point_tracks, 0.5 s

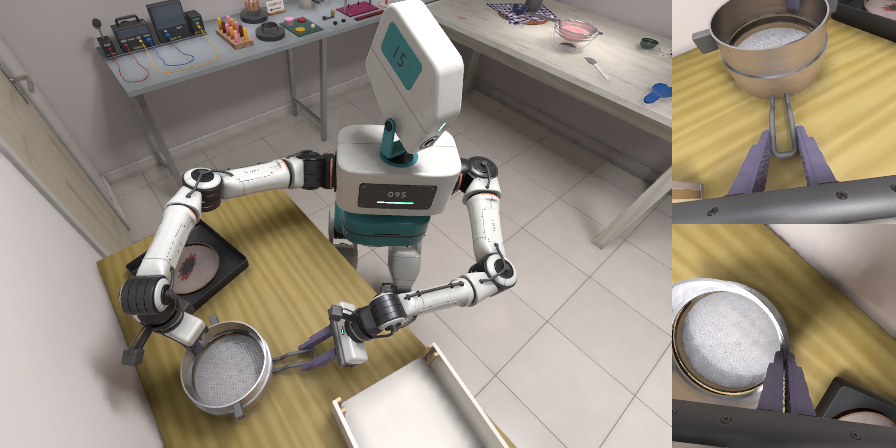R -322 279 763, -2 62 78, -92 -32 23, 4. L -72 320 809, -68 55 48, -20 -77 60, 35. Base. Camera 1708, 2 -62 -78
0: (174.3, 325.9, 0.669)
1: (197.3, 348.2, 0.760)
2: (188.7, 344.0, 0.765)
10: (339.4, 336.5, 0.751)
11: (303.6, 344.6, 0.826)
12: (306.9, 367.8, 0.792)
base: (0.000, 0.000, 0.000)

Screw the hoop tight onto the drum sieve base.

0: (176.4, 328.4, 0.679)
1: (198.4, 349.9, 0.770)
2: (191.2, 346.4, 0.775)
10: (339.5, 336.4, 0.751)
11: (304.6, 351.5, 0.815)
12: (305.9, 360.3, 0.803)
